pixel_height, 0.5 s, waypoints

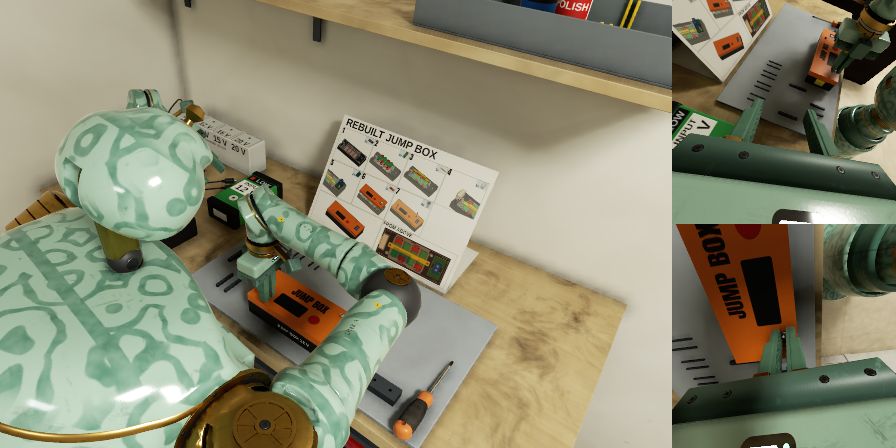R -104 724 696, 0 100 -1, -53 -1 -85, 7. L -256 602 950, 73 58 -36, -44 0 -90, 54. Base. Camera 804, 3 61 79, 100 -5 0

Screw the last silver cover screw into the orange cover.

R266292080500557501515 L210172201 B500500500
